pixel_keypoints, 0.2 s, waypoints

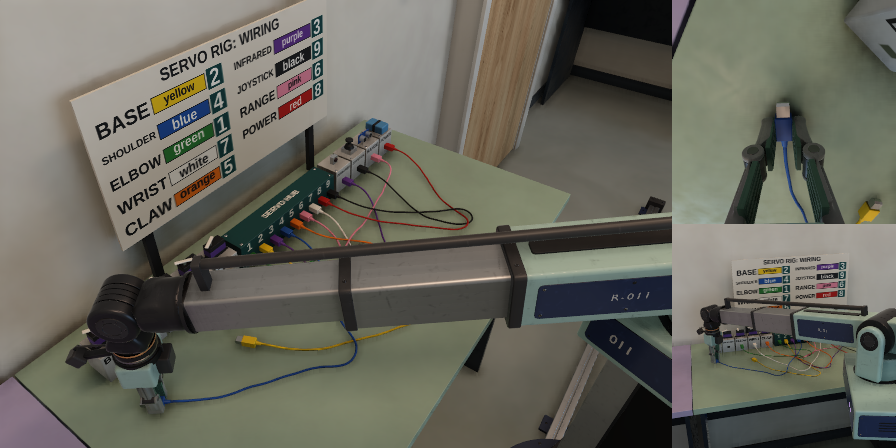R -295 287 876, -1 76 65, -7 -65 75, 15. Base. Camera 1608, 1 -76 -65

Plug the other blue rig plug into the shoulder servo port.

R304692498319765504322748491 B500500500
